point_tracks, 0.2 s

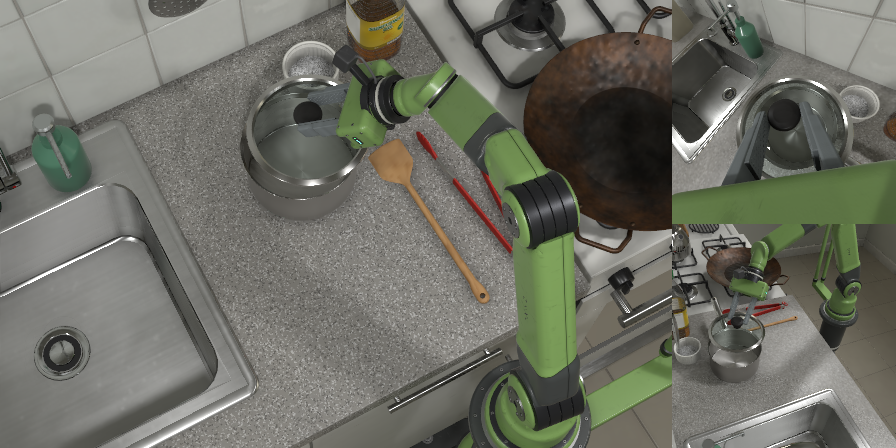R -39 -152 1564, -74 6 68, 27 -89 37, 40. Camera 1572, -1 -39 -92
0: (372.0, 102.5, 1.483)
1: (300.9, 132.3, 1.553)
2: (312.8, 95.8, 1.575)

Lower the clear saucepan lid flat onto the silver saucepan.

0: (366.6, 106.2, 1.496)
1: (297.2, 132.7, 1.567)
2: (307.2, 102.0, 1.586)
